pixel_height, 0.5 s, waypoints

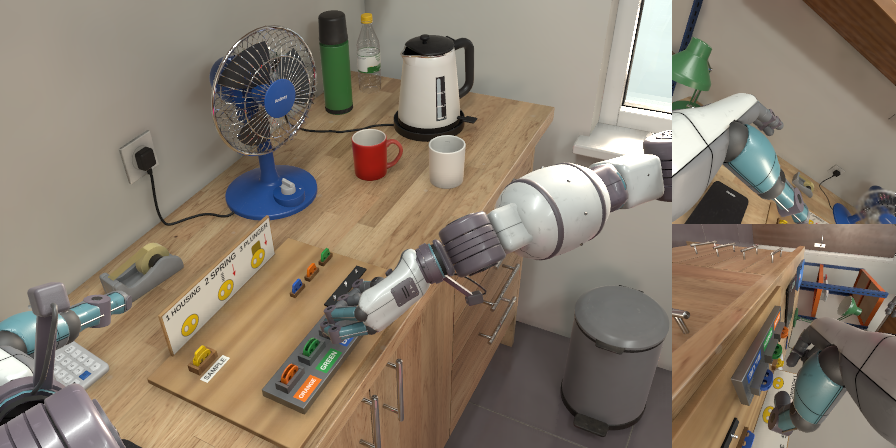R -63 795 832, -77 46 45, -52 -4 -85, 27, tips 24 25 133, 24 91 136, 9 54 92. L -305 416 459, 4 37 93, 100 -1 -4, 119, tips 21 13 152, 30 -130 154, 6 -130 154. Camera 873, -5 60 80, 100 8 0

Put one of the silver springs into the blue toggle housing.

R335305086498502500503t501496506i499505507m500500499 L037307456
